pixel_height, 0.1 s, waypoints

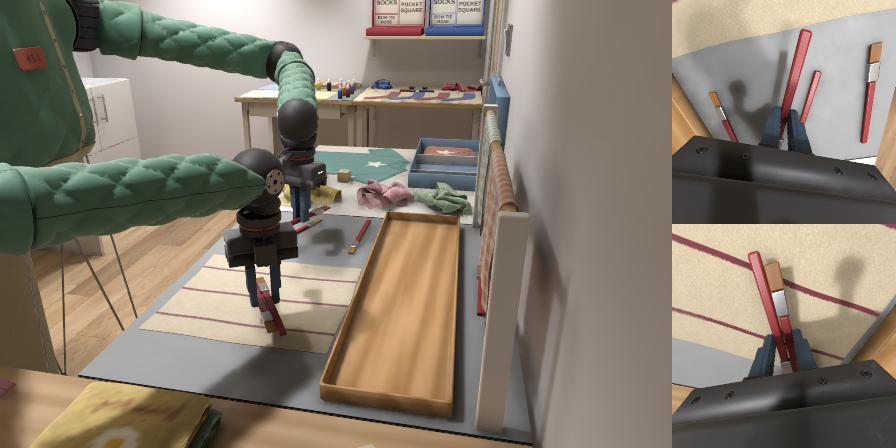R -125 451 787, 0 100 0, 95 0 32, 25. L -81 427 1098, 0 100 -1, -80 0 60, 11. Base. Camera 494, 0 38 93, 100 1 0

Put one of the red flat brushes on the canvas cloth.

R269288044500524499497 L302212069500477500498 B500500500
